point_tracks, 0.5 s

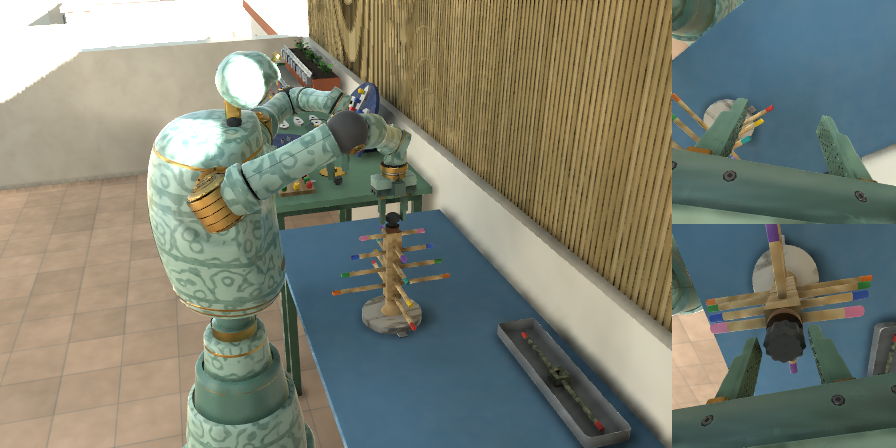R 150 -17 1720, 2 91 42, 95 -15 28, 48. L 8 -154 1929, 3 90 44, 52 -39 76, 70. Base. Camera 1058, -3 -90 -44
0: (392.6, 174.1, 1.669)
1: (379.9, 218.4, 1.711)
2: (403.5, 214.7, 1.730)
10: (336.6, 132.4, 1.876)
11: (345.4, 166.2, 1.963)
12: (329.6, 176.1, 1.894)
base: (0.000, 0.000, 0.000)

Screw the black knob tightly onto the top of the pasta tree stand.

0: (392.3, 173.8, 1.671)
1: (385.6, 220.9, 1.695)
2: (397.2, 211.8, 1.747)
10: (336.7, 132.4, 1.877)
11: (345.4, 166.2, 1.964)
12: (329.6, 176.1, 1.895)
base: (0.000, 0.000, 0.001)
